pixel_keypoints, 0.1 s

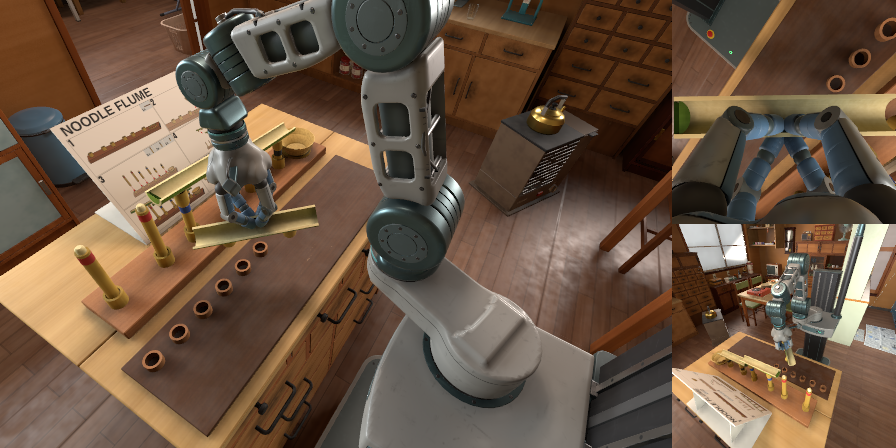R -154 -13 679, 10 75 65, -80 -33 50, 5, tips 0 -12 156, 12 0 156, 0 12 156, -12 0 156. Base. Camera 694, 6 -67 -74

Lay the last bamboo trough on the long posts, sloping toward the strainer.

R393400447410489457405480457t500518489i472500481m500472481r528500481 B500500500
